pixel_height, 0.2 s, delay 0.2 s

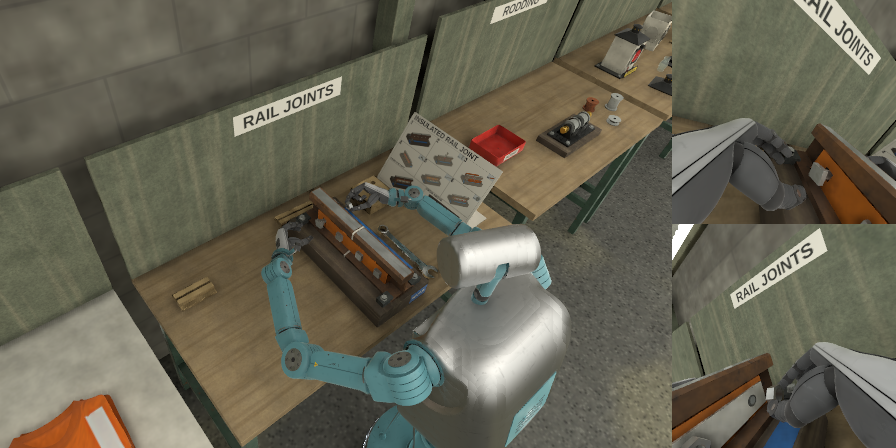R 152 1208 1200, -79 36 -50, -61 -34 71, 9, tips 15 31 124, 16 64 125, 7 45 63. L -8 1211 1059, 71 33 62, 66 0 -75, 43, tips 15 -18 125, 24 -75 126, 6 -76 125. Base. Camera 1329, 6 74 67, 100 -8 0

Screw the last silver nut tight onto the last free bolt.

R348206115497500503491t501515495i502485495m500500500 L310227115499503501499t500500500i500501500m500500500 B500500500
